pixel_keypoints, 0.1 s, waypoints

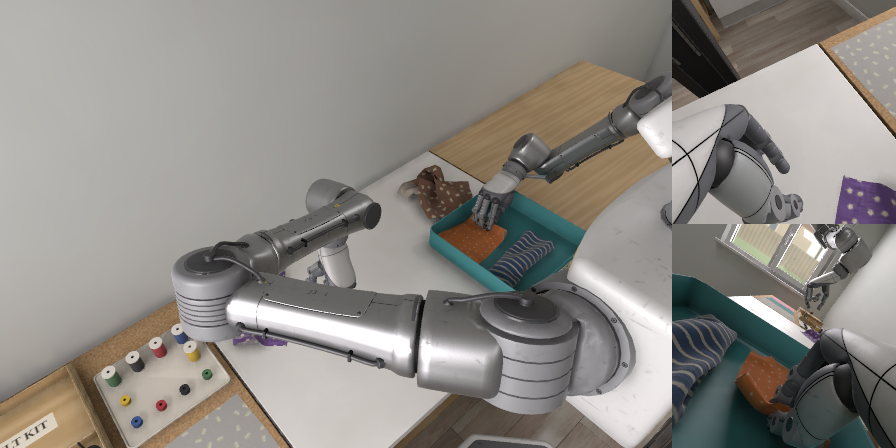R 408 4 1335, -22 88 42, -74 13 -66, 1, tips 16 35 133, 22 50 134, 7 53 135, -11 56 132. L -42 155 1057, -40 53 75, -58 -78 24, 14, tips 15 -29 134, 16 -72 135, 7 -47 80, -11 -44 71. Base. Camera 1783, -5 -71 -70

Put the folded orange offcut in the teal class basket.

R665440499653499506644502494t499494501i502521502m500521501r500517500 L503568500476599499483614501t500501500i500500500m500500500r500501500 B500500500
